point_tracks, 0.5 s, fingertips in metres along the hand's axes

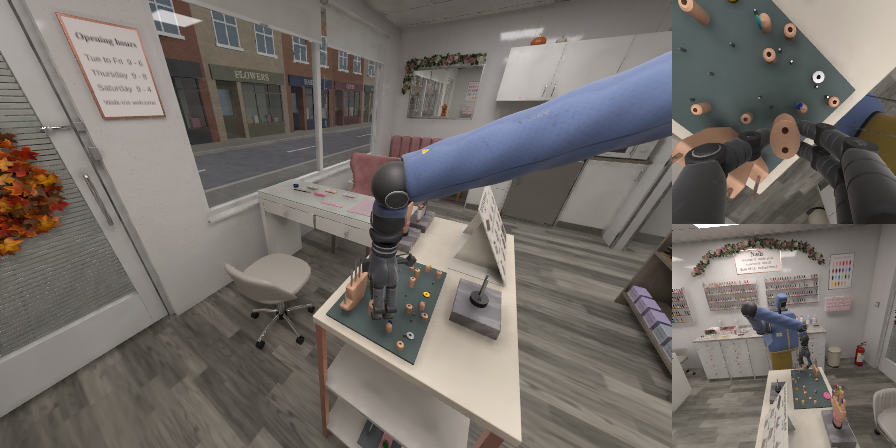R 114 221 620, 0 88 47, 8 47 -88, 31, tips 0 -27 176, 15 26 178, -15 26 178. Camera 1412, 0 -88 -47
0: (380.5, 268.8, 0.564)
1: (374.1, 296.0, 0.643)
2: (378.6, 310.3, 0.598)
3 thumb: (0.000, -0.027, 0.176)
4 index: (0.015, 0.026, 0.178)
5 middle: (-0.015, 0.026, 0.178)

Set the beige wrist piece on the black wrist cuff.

0: (428.5, 248.5, 0.559)
1: (415.6, 280.6, 0.630)
2: (424.8, 289.1, 0.601)
3 thumb: (0.000, -0.021, 0.175)
4 index: (0.015, 0.020, 0.177)
5 middle: (-0.015, 0.020, 0.177)
